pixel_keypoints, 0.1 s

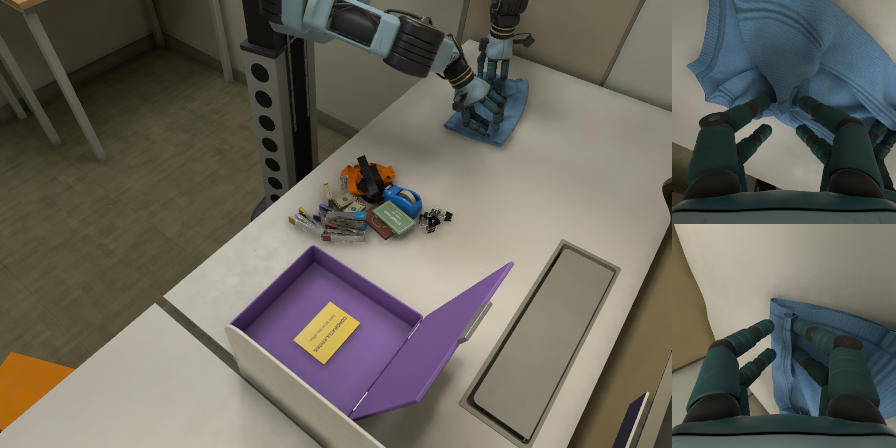R 399 -256 1230, 61 70 37, -64 16 76, 19, tips 19 -18 131, 19 17 131, -19 18 131, -19 -17 131. L 424 -397 1326, 0 67 75, 5 74 -67, 28, tips 19 22 131, 19 -22 131, -19 -22 131, -19 22 131. Base. Camera 1563, 0 -64 -77

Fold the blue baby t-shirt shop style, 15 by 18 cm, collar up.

R631292496661346498644354502t500499500i500500500m500501500r500500500 L663220496653287498650276494t500500500i500500500m500501500r500500500 B500500500
